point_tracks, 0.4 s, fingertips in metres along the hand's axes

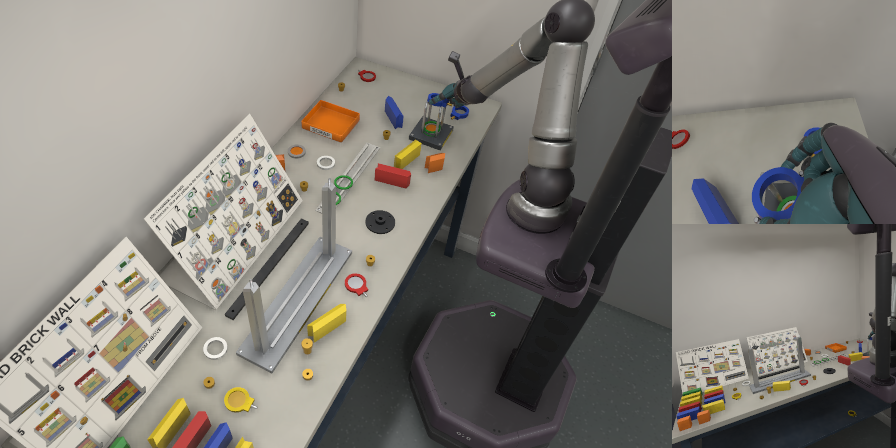R 311 -383 1792, -61 18 77, 65 -44 62, 31, tips 15 14 124, 14 77 125, 7 45 63, -11 43 56, -22 41 51. Base. Camera 1258, 0 -65 -76
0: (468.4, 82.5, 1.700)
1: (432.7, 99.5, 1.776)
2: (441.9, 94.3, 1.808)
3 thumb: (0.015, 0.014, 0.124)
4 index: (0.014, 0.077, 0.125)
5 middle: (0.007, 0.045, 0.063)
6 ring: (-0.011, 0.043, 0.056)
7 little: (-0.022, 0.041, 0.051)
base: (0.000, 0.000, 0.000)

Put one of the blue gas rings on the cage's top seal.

0: (467.5, 86.7, 1.710)
1: (433.5, 102.7, 1.791)
2: (440.0, 98.9, 1.813)
3 thumb: (0.017, 0.045, 0.117)
4 index: (0.019, 0.047, 0.118)
6 ring: (-0.010, 0.043, 0.056)
7 little: (-0.021, 0.041, 0.052)
